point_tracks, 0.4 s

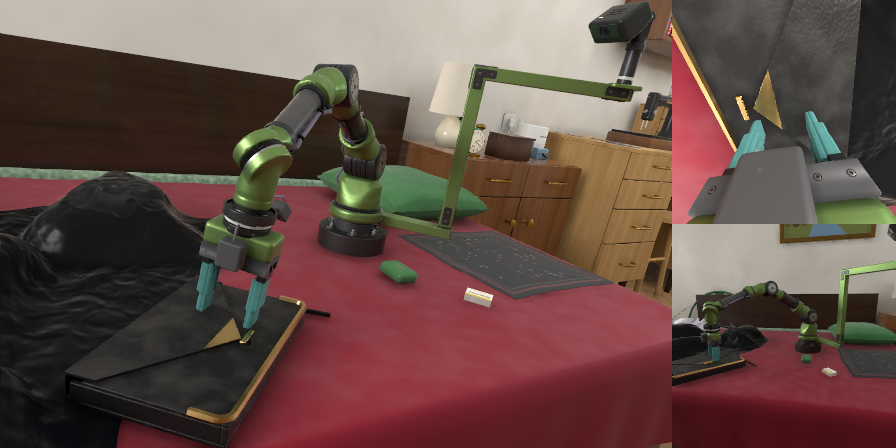R -150 117 659, -27 91 30, -94 -32 13, 60. Camera 382, 15 -95 -28
0: (245.3, 228.3, 0.623)
1: (253.4, 316.8, 0.654)
2: (201.2, 297.3, 0.664)

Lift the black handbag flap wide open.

0: (244.5, 231.6, 0.625)
1: (252.5, 319.6, 0.656)
2: (200.5, 300.1, 0.667)
